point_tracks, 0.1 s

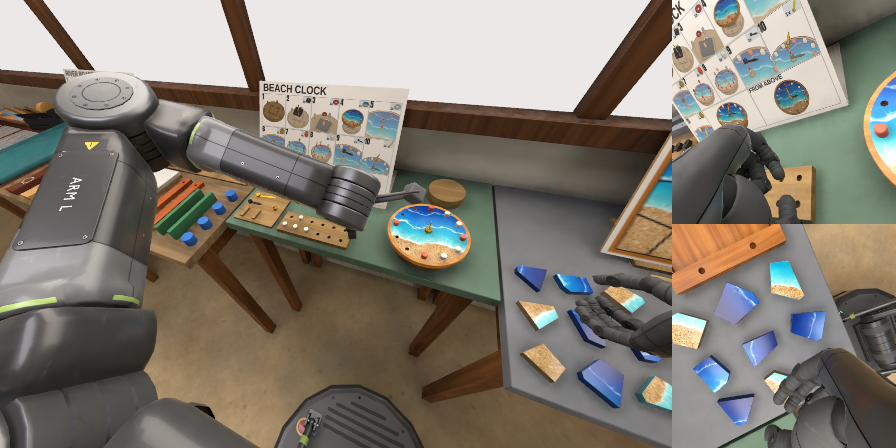R 405 104 342, -2 -19 98, 9 98 19, 20, tips 15 30 125, 21 65 125, 4 65 125, -13 65 121, -27 67 109. L 31 5 516, 6 62 78, 12 77 -62, 7, tips 17 -31 107, 18 -63 108, 7 -43 74, -10 -40 66, -22 -39 59. Base. Camera 1252, -7 -65 -75
0: (745.3, 350.6, 0.224)
1: (604.6, 279.1, 0.338)
2: (601.1, 303.5, 0.346)
3: (0.015, 0.030, 0.125)
4: (0.021, 0.065, 0.125)
5: (0.004, 0.065, 0.125)
6: (-0.013, 0.065, 0.121)
7: (-0.027, 0.067, 0.109)
10: (347.6, 185.9, 0.423)
11: (349.6, 230.0, 0.508)
12: (347.8, 220.7, 0.525)
13: (0.017, -0.031, 0.107)
14: (0.018, -0.063, 0.108)
15: (0.007, -0.043, 0.074)
16: (-0.010, -0.040, 0.066)
17: (-0.022, -0.039, 0.059)
base: (0.000, 0.000, 0.000)

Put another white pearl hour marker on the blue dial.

0: (745.7, 350.7, 0.224)
1: (604.9, 279.0, 0.338)
2: (601.3, 303.6, 0.346)
3: (0.015, 0.029, 0.125)
5: (0.005, 0.065, 0.125)
10: (320.4, 184.7, 0.446)
11: (326.6, 227.1, 0.531)
12: (325.7, 218.3, 0.548)
14: (0.017, -0.063, 0.108)
15: (0.007, -0.043, 0.075)
